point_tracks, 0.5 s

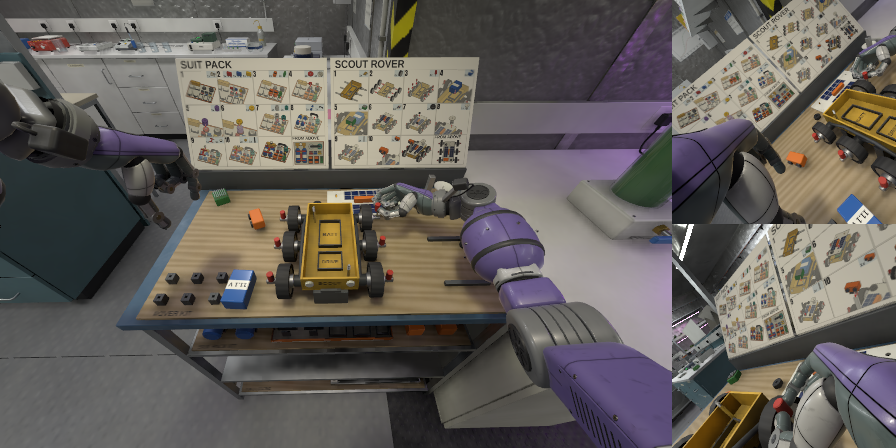R 94 -35 598, -89 45 6, -28 -66 69, 2, tips 18 33 107, 18 57 108, 6 44 67, -10 42 60. L -240 -28 372, 0 71 70, -26 68 -69, 33, tips 15 -14 125, 15 -79 125, 6 -44 74, -10 -40 66. Base. Head 0 45. Camera 1322, 0 -71 -70
0: (418.0, 186.6, 0.590)
1: (375.2, 211.7, 0.590)
2: (371.6, 206.1, 0.605)
3: (0.018, 0.033, 0.107)
4: (0.018, 0.057, 0.108)
5: (0.006, 0.044, 0.067)
6: (-0.010, 0.042, 0.060)
10: (132.8, 127.3, 0.288)
11: (165.9, 216.0, 0.354)
12: (190.0, 194.4, 0.390)
13: (0.015, -0.014, 0.125)
14: (0.015, -0.079, 0.125)
15: (0.006, -0.044, 0.074)
16: (-0.010, -0.040, 0.066)
base: (0.000, 0.000, 0.000)
head: (0.001, 0.780)

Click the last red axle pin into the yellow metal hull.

0: (417.7, 188.5, 0.594)
1: (375.0, 213.2, 0.594)
2: (371.7, 207.9, 0.608)
3: (0.018, 0.036, 0.106)
4: (0.019, 0.054, 0.106)
10: (133.0, 127.3, 0.288)
11: (165.9, 216.0, 0.354)
12: (190.3, 194.2, 0.391)
